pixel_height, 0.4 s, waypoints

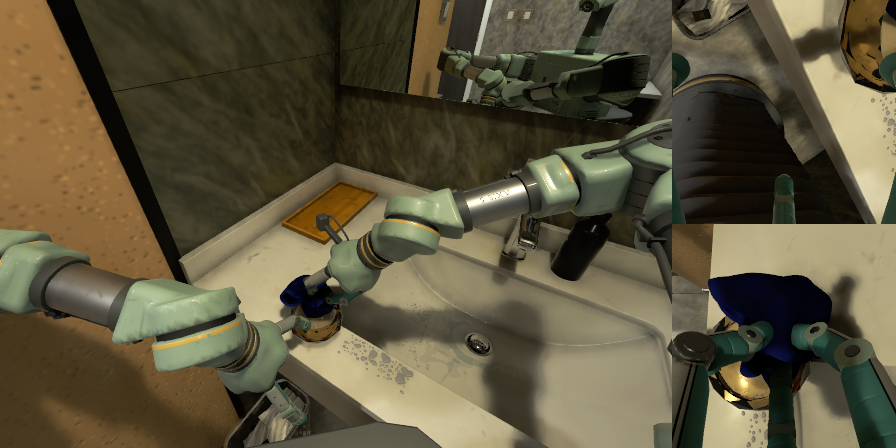R -29 431 381, -56 79 23, 77 40 49, 7, tips 0 -16 146, 8 6 148, -9 2 145. L -92 474 249, 19 93 31, 49 -36 80, 141, tips 0 79 146, 68 -39 147, -68 -39 146. Base. Head -10 36. Camera 503, 0 59 81, 100 0 0

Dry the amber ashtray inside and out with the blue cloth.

R316298065491517484533t500532478i460476458m538481463 L279369024500500500499t500499501i500499500m500500500 B500500500
